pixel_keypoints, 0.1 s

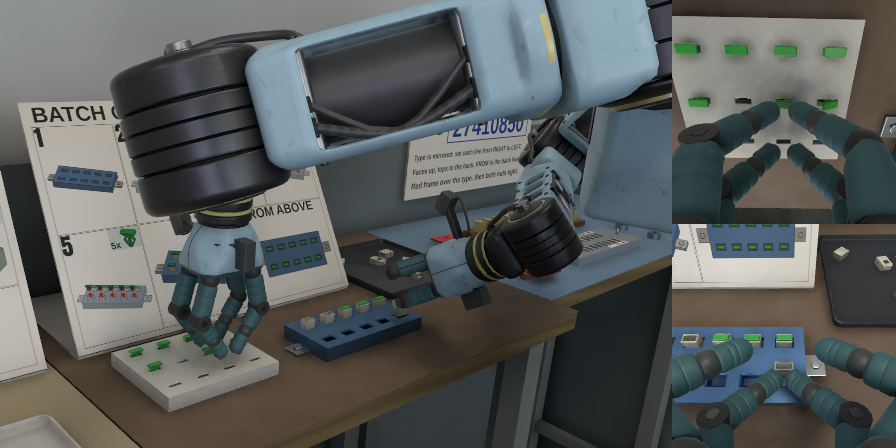R 88 82 963, -62 31 72, 72 -13 68, 37, tips 19 -26 111, 19 27 111, -19 8 128, -19 -8 128. L -129 125 808, -8 96 27, 72 -13 68, 5, tips 19 11 132, 19 -11 131, -19 -10 131, -19 10 131. Base. Camera 394, 8 -96 -27

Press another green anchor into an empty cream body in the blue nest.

R639576498554602501579591498t500500500i500499499m500495498r500504498 L387518502393668503371679500t500500499i500500500m500500500r500500500 B500500500
